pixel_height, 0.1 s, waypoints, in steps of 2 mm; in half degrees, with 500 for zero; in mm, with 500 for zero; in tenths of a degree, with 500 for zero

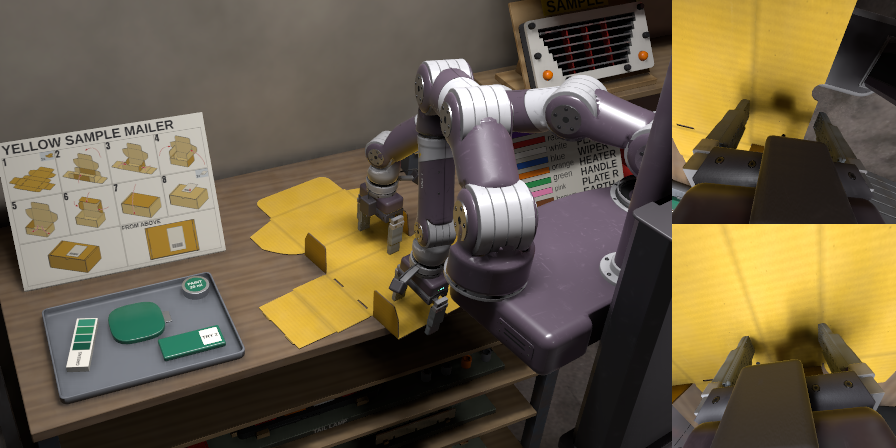R 129 1186 1552, 0 100 0, -60 0 80, 93. L 194 1189 1313, -8 99 10, 59 13 -80, 94. Base. Camera 2050, 2 60 80, 100 -3 0

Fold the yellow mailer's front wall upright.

R378238428500499500501 L411307431500500500500 B500500500
